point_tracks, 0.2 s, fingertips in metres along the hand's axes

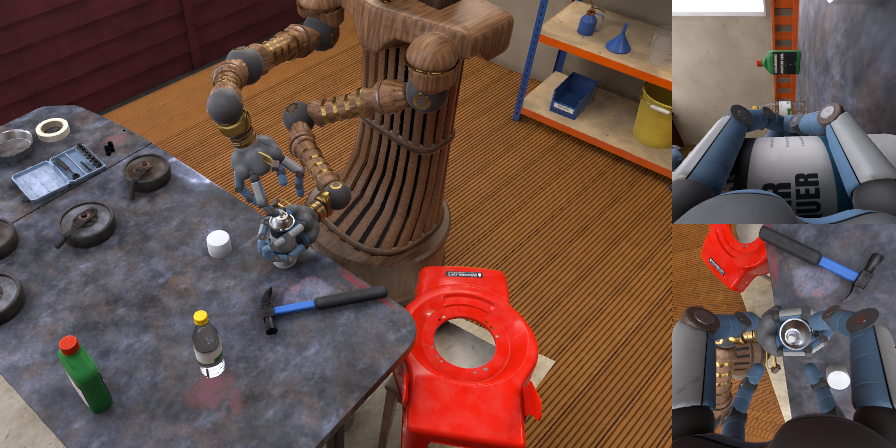R -146 -72 1620, 37 68 63, -92 19 34, 94, tips 0 -57 179, 57 1 178, 0 57 179, -57 0 179. L -191 70 1692, -69 54 -49, -50 14 86, 2, tips 0 9 170, 9 0 170, 0 -13 170, -10 0 169. Camera 2064, 0 -71 -71
0: (256.2, 159.0, 1.545)
1: (297.8, 189.7, 1.601)
2: (257.6, 199.0, 1.640)
3 thumb: (0.000, -0.057, 0.179)
4 index: (0.057, 0.001, 0.178)
5 middle: (0.000, 0.057, 0.179)
6 ring: (-0.057, 0.000, 0.179)
10: (295.5, 225.2, 1.750)
11: (261.2, 250.0, 1.701)
12: (264.6, 249.1, 1.682)
13 thumb: (0.000, 0.009, 0.170)
14 index: (0.009, 0.000, 0.170)
15 middle: (0.000, -0.013, 0.170)
16 ring: (-0.010, 0.000, 0.169)

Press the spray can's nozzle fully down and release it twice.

0: (256.2, 159.0, 1.545)
1: (297.5, 189.8, 1.601)
2: (257.7, 198.9, 1.639)
3 thumb: (0.000, -0.054, 0.180)
4 index: (0.056, 0.001, 0.179)
10: (295.5, 224.9, 1.750)
11: (261.4, 249.9, 1.700)
12: (264.4, 249.1, 1.683)
13 thumb: (0.003, -0.017, 0.147)
14 index: (-0.017, 0.011, 0.151)
15 middle: (0.004, 0.000, 0.163)
16 ring: (0.011, 0.011, 0.155)
